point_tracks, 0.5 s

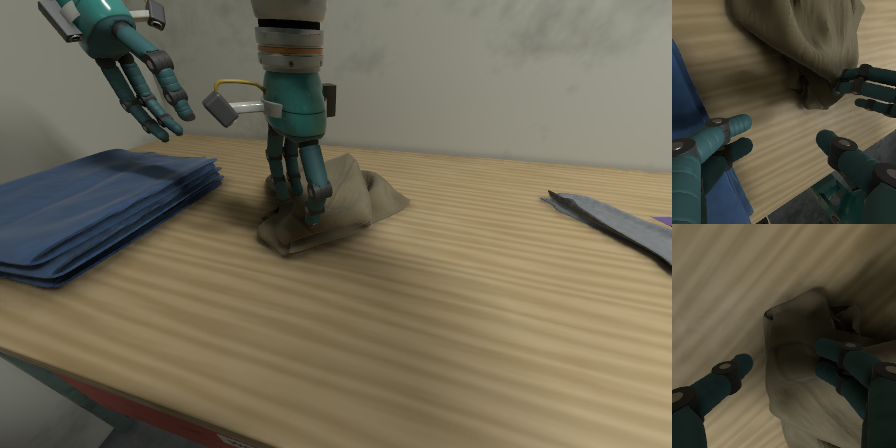R -47 -32 317, -4 78 62, -51 -55 66, 54, tips 0 -36 145, 12 35 146, -12 35 146. L -220 -142 325, 44 78 45, 75 -4 -66, 56, tips 0 37 145, 12 -36 147, -12 -36 147. Base. Head 15 35. Camera 1054, 0 -82 -57
0: (293.0, 98.9, 0.243)
1: (311.5, 213.9, 0.293)
2: (288.6, 186.5, 0.342)
3: (0.000, -0.036, 0.145)
4: (0.012, 0.035, 0.146)
5: (-0.012, 0.035, 0.146)
10: (93.7, 14.4, 0.271)
11: (181.7, 107.9, 0.300)
12: (164.6, 126.6, 0.350)
13: (0.000, 0.037, 0.145)
14: (0.012, -0.036, 0.147)
15: (-0.012, -0.036, 0.147)
base: (0.000, 0.000, 0.000)
head: (0.261, 0.612)

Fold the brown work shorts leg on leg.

0: (295.1, 124.8, 0.257)
1: (312.5, 230.5, 0.306)
2: (290.2, 201.8, 0.356)
4: (0.012, 0.036, 0.146)
5: (-0.012, 0.036, 0.146)
10: (93.9, 14.7, 0.271)
11: (181.8, 108.2, 0.300)
12: (164.7, 126.9, 0.350)
15: (-0.012, -0.036, 0.146)
